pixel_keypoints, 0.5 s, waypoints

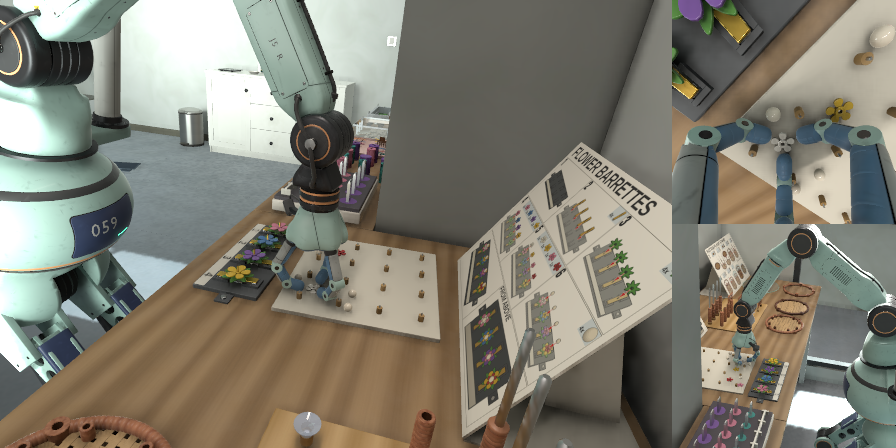R -37 109 673, -7 91 40, 99 3 11, 31, tips 0 -24 133, 20 11 132, -20 12 132. Base. Camera 383, 8 -91 -41

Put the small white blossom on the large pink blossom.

R481498500467596501487597499t500507500i493496500m507496500
